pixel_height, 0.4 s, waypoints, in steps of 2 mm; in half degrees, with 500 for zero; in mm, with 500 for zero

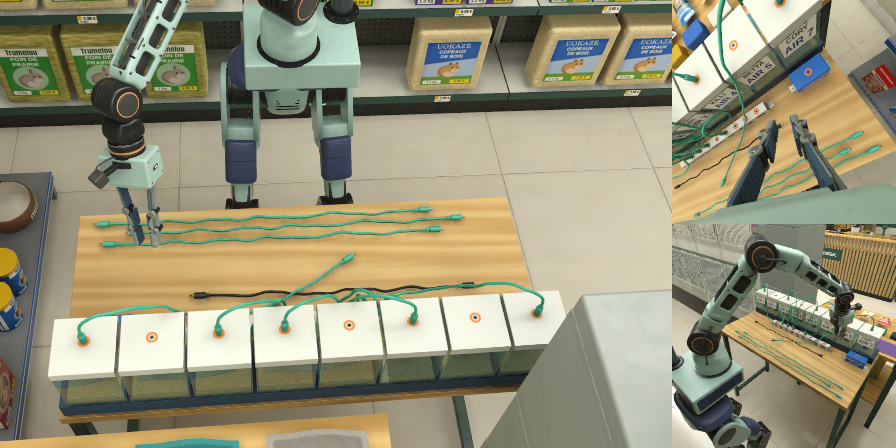R -288 1259 821, 10 92 -37, -96 19 20, 24. Camera 2280, 5 82 56, 100 -6 0

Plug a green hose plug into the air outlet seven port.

R204231497543523479500
